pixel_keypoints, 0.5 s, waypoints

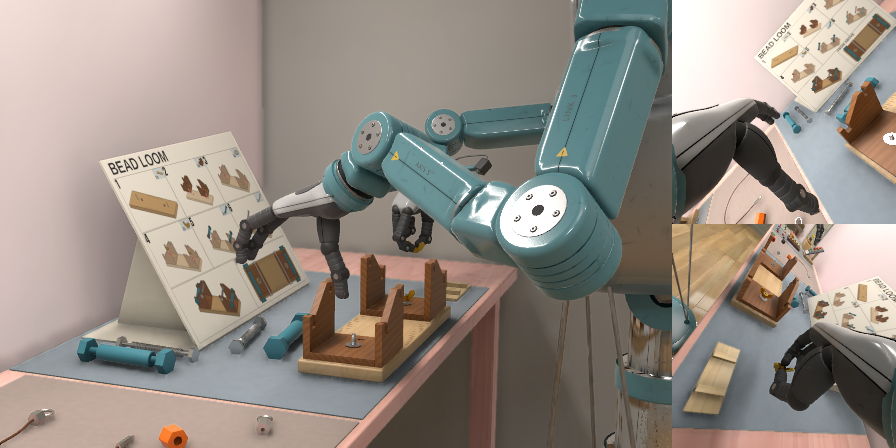R 132 49 1862, 0 98 20, -67 14 -73, 2, tips 18 34 106, 19 57 108, 7 44 64. L -53 63 1341, -18 94 29, 84 30 -46, 96, tips 15 24 116, 21 -117 118, 4 -118 119. Base. Camera 471, 0 -98 -19

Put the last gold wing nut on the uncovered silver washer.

R572367469574473468568475470t500503499i500496498m500501499 L473437500t500500500i500500500m500501500 B500500500
